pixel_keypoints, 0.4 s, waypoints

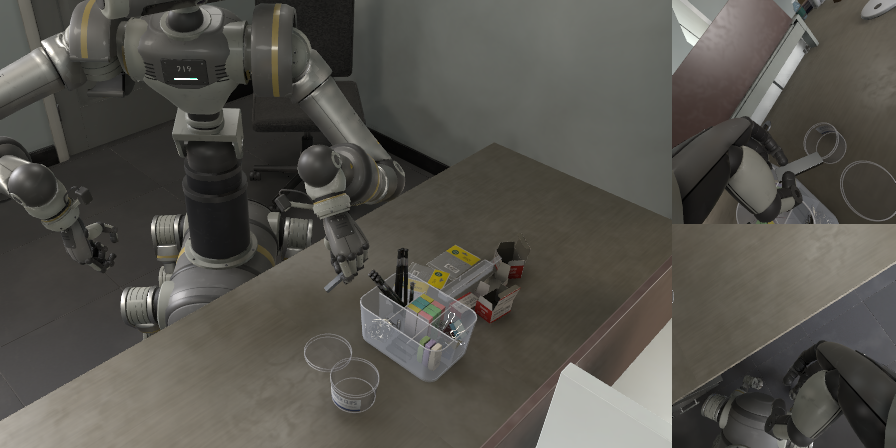R -414 46 1239, 54 8 84, -12 99 -2, 10, tips 14 24 90, 14 55 92, 6 37 62, -8 34 55, -18 33 50. L 13 95 1160, 9 80 59, -40 -51 76, 4, tips 15 -26 90, 15 -48 92, 5 -37 56, -8 -35 50, -18 -34 45. Camera 1696, 2 -81 -59

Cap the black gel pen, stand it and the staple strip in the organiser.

R225530500283521500281548500t500500501i501501500m500500499r500500499l500500500 L545519506563584508568592511t501496499i501504498m500500500r500500500l500500500
